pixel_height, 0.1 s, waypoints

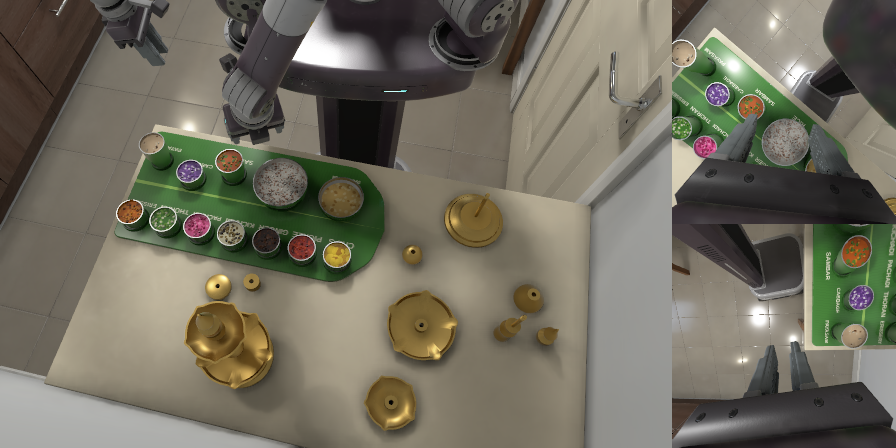R -371 811 729, 20 98 2, -7 4 -100, 20. L -163 829 557, -12 94 32, 95 2 30, 72. Base. Camera 1007, -1 92 40, 100 1 0

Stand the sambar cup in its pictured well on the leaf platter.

R157053195500500500500 L261124195502501498500 B500500500
